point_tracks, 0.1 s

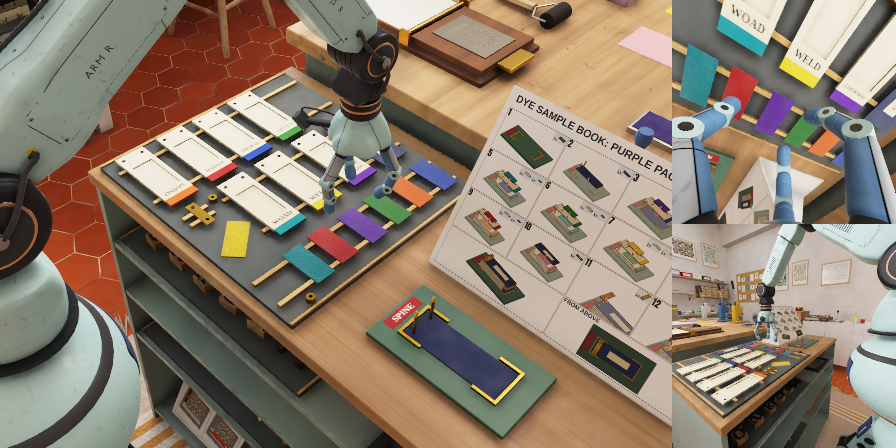R 34 -60 1209, -1 71 70, 70 -50 51, 70, tips 0 -62 147, 29 17 147, -30 17 146. Base. Camera 880, 3 -72 -70
0: (358.7, 124.9, 1.125)
1: (336.5, 199.3, 1.186)
2: (375.4, 172.2, 1.232)
3: (0.000, -0.062, 0.147)
4: (0.029, 0.017, 0.147)
5: (-0.030, 0.017, 0.146)
base: (0.000, 0.000, 0.000)

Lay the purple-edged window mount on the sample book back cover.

0: (352.4, 106.4, 1.164)
1: (331.0, 179.1, 1.226)
2: (369.0, 153.4, 1.273)
3: (0.000, -0.061, 0.147)
4: (0.030, 0.017, 0.147)
